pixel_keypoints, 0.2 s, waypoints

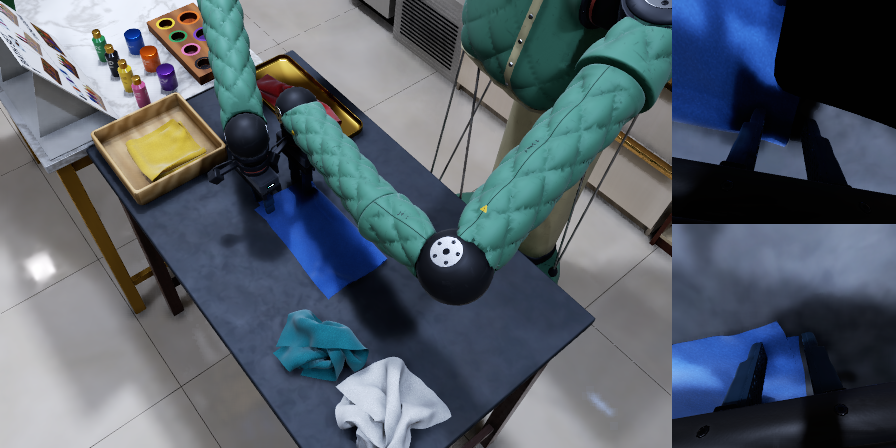R -160 -50 1379, 7 59 80, -61 -62 50, 36. L -80 -100 1416, 0 64 77, -61 -61 51, 36. Base. Camera 1104, 0 -58 -81

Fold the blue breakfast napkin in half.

R420413501434476502423457499 L462376500459426498470443501 B500500500
